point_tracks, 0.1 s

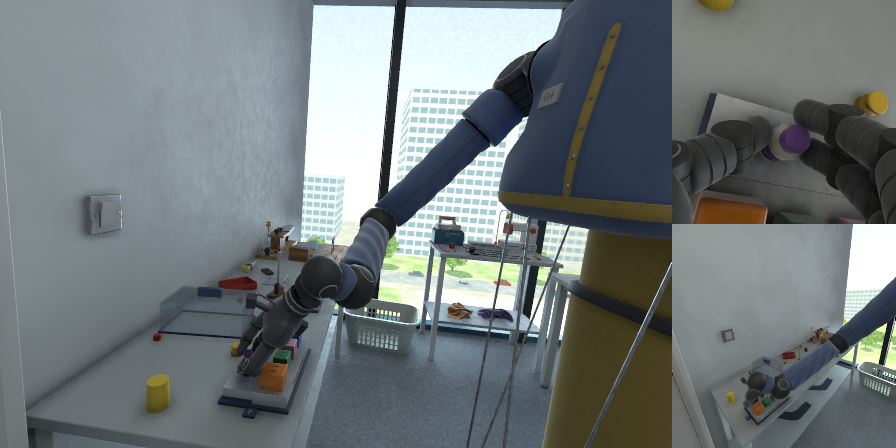R -187 282 671, -61 71 35, 0 -45 89, 15, tips 0 -19 177, 15 16 177, -15 22 179. Base. Camera 464, 7 -99 -15
0: (277.4, 322.5, 0.629)
1: (244.0, 363.5, 0.656)
2: (248.2, 349.7, 0.687)
3: (0.000, -0.019, 0.177)
4: (0.015, 0.016, 0.177)
5: (-0.015, 0.022, 0.179)
base: (0.000, 0.000, 0.000)

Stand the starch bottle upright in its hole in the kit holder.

0: (277.4, 323.0, 0.629)
1: (244.3, 363.3, 0.657)
2: (248.0, 350.8, 0.686)
4: (0.015, 0.016, 0.178)
5: (-0.015, 0.019, 0.178)
